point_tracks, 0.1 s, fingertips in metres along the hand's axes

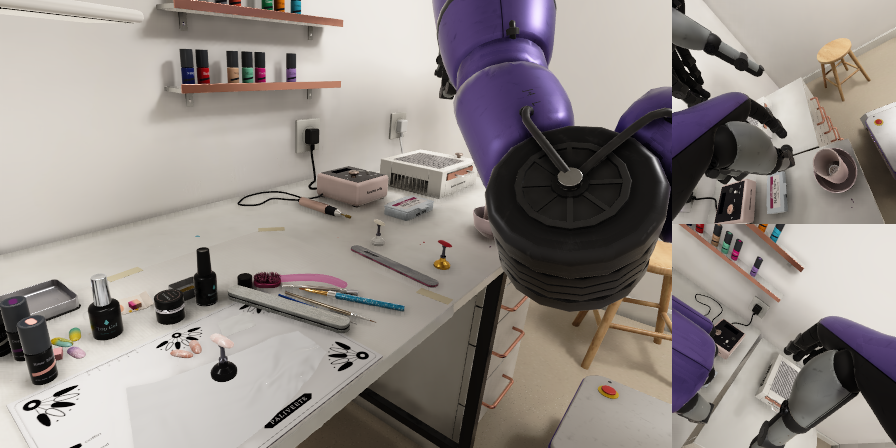R 325 -338 952, -4 93 36, -75 -26 61, 168, tips 26 -18 216, 37 182 218, 7 183 219, -22 184 213, -49 181 180. L 275 -158 812, -4 93 36, -44 30 -85, 0, tips 36 -100 205, 36 -158 219, 9 -70 112, -17 -66 103, -35 -67 95. Camera 314, 4 -93 -36
0: (492.5, 7.8, 0.909)
1: (527.1, 70.8, 0.895)
2: (444.7, 66.8, 1.010)
3 thumb: (0.026, -0.018, 0.216)
4 index: (0.037, 0.182, 0.218)
5 middle: (0.007, 0.183, 0.219)
6 ring: (-0.022, 0.184, 0.213)
7 little: (-0.049, 0.181, 0.180)
10: (492.7, 70.2, 0.770)
11: (481.3, 139.0, 0.804)
12: (482.9, 137.5, 0.821)
13 thumb: (0.036, -0.100, 0.205)
14 index: (0.036, -0.158, 0.219)
15 middle: (0.009, -0.070, 0.112)
16 ring: (-0.017, -0.066, 0.103)
17 little: (-0.035, -0.067, 0.095)

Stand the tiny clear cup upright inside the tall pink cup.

done
